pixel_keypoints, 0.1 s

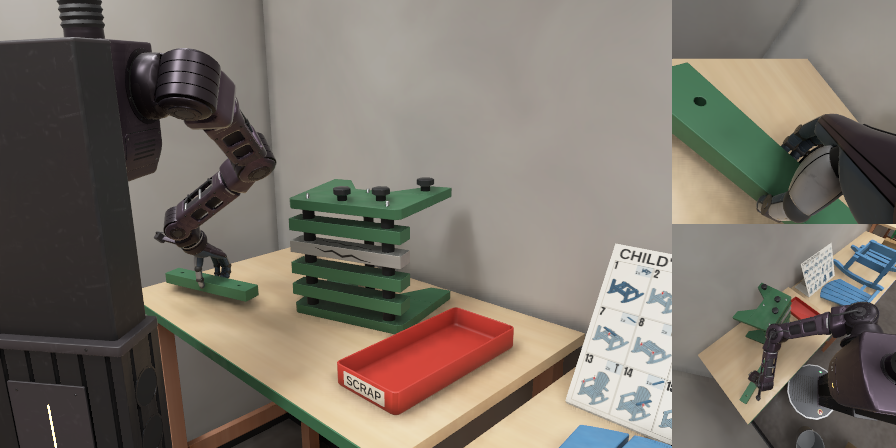R -322 143 1470, 4 97 25, 52 -23 82, 43, tips 13 11 104, 18 67 105, 3 67 105, -11 67 102, -23 66 92. Base. Camera 1290, -4 -97 -26

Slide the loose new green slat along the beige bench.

R372505503370576507383567499t500517497i500492499m500495499r500498499l501500500 B500500500
